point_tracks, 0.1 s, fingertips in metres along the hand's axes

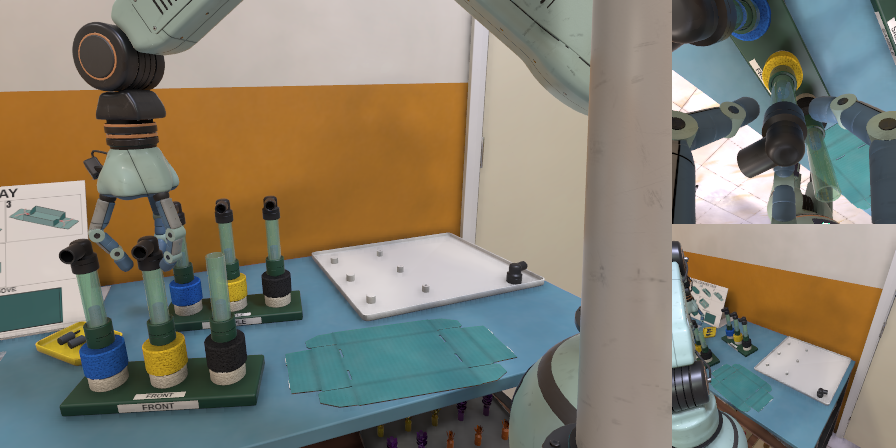R -254 44 566, 0 95 30, 84 -16 51, 44, tips 0 -30 146, 26 15 146, -26 15 147. Base. Camera 406, -3 -96 -28
0: (136.4, 168.2, 0.530)
1: (123.6, 260.2, 0.550)
2: (173.5, 250.8, 0.583)
3 thumb: (0.000, -0.030, 0.146)
4 index: (0.026, 0.015, 0.146)
5 middle: (-0.026, 0.015, 0.147)
base: (0.000, 0.000, 0.000)

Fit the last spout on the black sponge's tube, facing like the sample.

0: (134.4, 156.4, 0.526)
1: (121.6, 249.6, 0.546)
2: (172.0, 240.7, 0.578)
3 thumb: (0.000, -0.029, 0.146)
5 middle: (-0.026, 0.015, 0.146)
